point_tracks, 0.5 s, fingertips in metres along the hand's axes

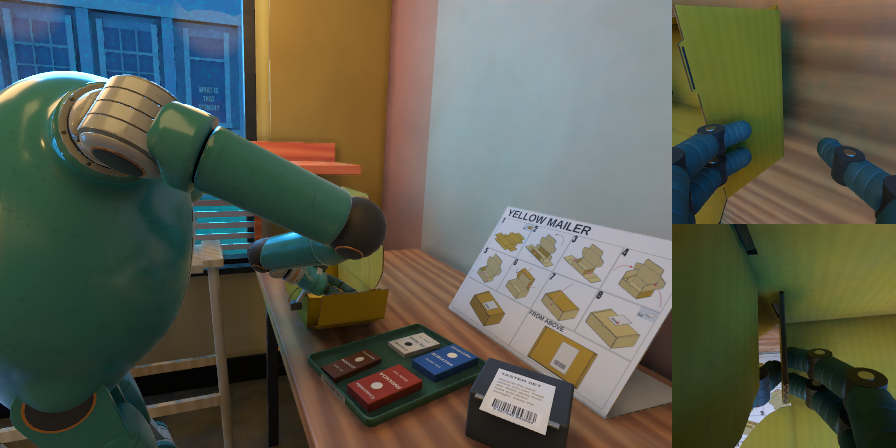R 43 178 875, 83 48 29, -22 -20 95, 0, tips 0 -8 145, 12 6 145, -12 6 147. L -75 66 1161, 27 94 -20, -22 27 94, 50, tips 0 34 145, 12 -33 146, -12 -33 147. Base. Camera 401, 3 -98 -20
0: (309.7, 277.5, 0.840)
1: (354.9, 301.7, 0.865)
2: (352.6, 298.3, 0.884)
3 thumb: (0.000, -0.008, 0.145)
4 index: (0.012, 0.006, 0.145)
5 middle: (-0.012, 0.006, 0.147)
10: (300.7, 207.9, 1.186)
11: (308.9, 246.7, 1.194)
12: (312.5, 241.9, 1.128)
13 thumb: (0.000, 0.034, 0.145)
14 index: (0.012, -0.033, 0.146)
15 middle: (-0.012, -0.033, 0.147)
base: (0.000, 0.000, 0.000)

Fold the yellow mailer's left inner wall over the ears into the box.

0: (309.5, 278.1, 0.840)
1: (355.1, 301.8, 0.866)
2: (352.7, 298.4, 0.885)
3 thumb: (0.000, 0.020, 0.128)
4 index: (0.012, -0.013, 0.135)
5 middle: (-0.012, -0.017, 0.134)
10: (303.7, 219.6, 1.142)
11: (313.8, 259.9, 1.126)
12: (316.6, 250.6, 1.064)
14 index: (0.012, -0.033, 0.147)
